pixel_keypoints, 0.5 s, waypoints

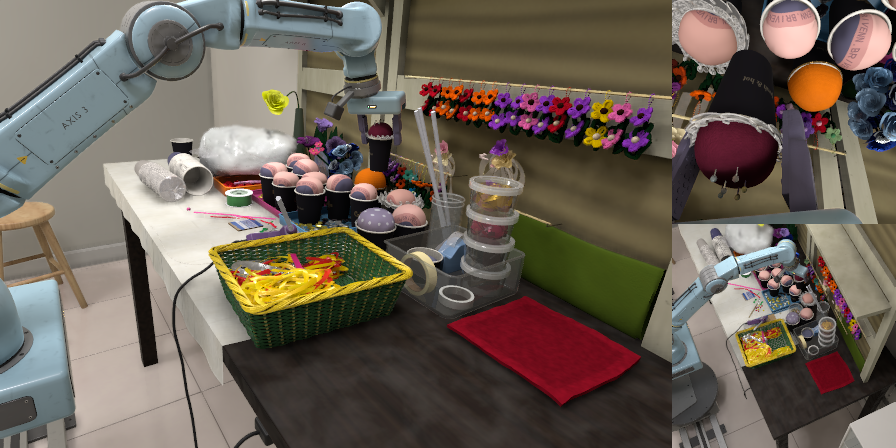R 64 -173 861, 15 84 52, -89 -11 44, 56. Camera 335, 5 -94 -35

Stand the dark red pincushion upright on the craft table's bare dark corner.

R491251296521367292489364315
